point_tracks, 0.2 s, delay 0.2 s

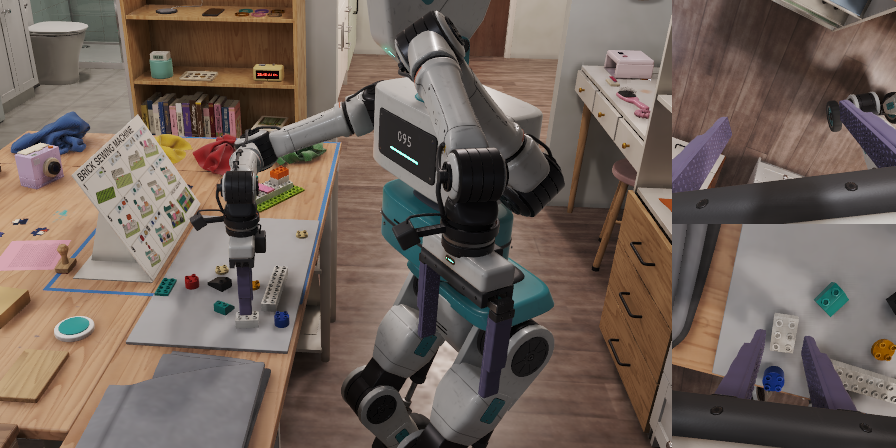R -185 160 1444, -1 89 46, -7 -45 89, 43. L 159 174 927, -1 89 45, -45 -41 79, 128. Base. Camera 861, 1 -89 -45
0: (242.5, 250.0, 1.389)
1: (244.7, 309.5, 1.415)
2: (246.0, 292.5, 1.472)
10: (463.2, 276.6, 0.873)
11: (424.3, 325.1, 0.986)
12: (490.2, 387.4, 0.868)
base: (0.000, 0.000, 0.000)

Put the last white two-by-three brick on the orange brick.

0: (242.7, 254.4, 1.393)
1: (245.0, 313.7, 1.420)
2: (246.3, 296.6, 1.476)
